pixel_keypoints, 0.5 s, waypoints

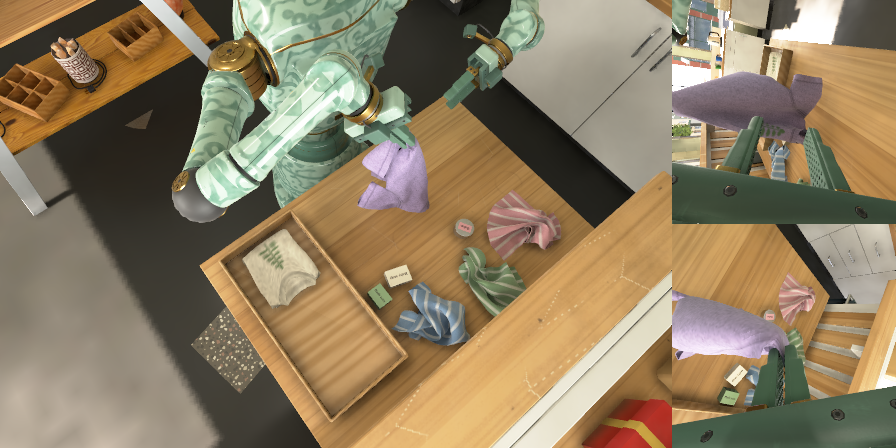R 134 -160 752, 66 29 69, 75 -20 -63, 4. L 273 -297 938, -71 67 22, 36 7 93, 44. Base. Camera 1011, -1 -34 -94

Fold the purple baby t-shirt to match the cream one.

R534301433568356440577351444 L661233452619302455617285452 B500500500
